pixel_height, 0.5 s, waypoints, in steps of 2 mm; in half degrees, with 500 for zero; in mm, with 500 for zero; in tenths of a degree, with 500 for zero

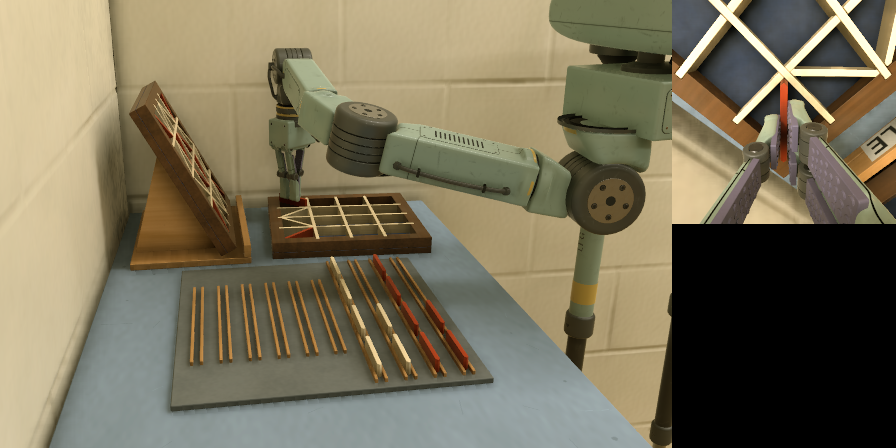R -85 405 1398, -1 100 -1, -62 -1 -79, 5. Base. Camera 1281, 0 32 95, 100 0 0

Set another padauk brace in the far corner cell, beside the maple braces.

R292197431500500500495
